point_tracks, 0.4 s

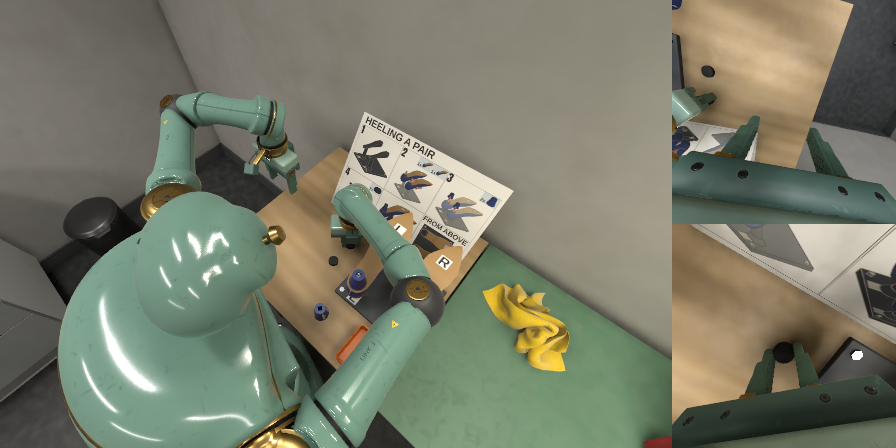R 43 55 912, 1 52 85, 100 -1 -1, 27. L -141 -113 825, 2 52 86, -74 -57 36, 66. Base. Camera 1622, -1 -52 -85
0: (350.9, 220.2, 0.810)
1: (341.6, 241.8, 0.912)
2: (357.5, 241.7, 0.912)
10: (273.5, 147.8, 0.723)
11: (271.2, 172.2, 0.841)
12: (293.1, 189.1, 0.810)
base: (0.000, 0.000, 0.000)

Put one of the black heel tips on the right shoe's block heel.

0: (351.4, 215.8, 0.784)
1: (343.5, 238.6, 0.886)
2: (356.4, 238.3, 0.886)
10: (273.6, 147.8, 0.723)
11: (271.3, 172.2, 0.841)
12: (293.2, 189.1, 0.810)
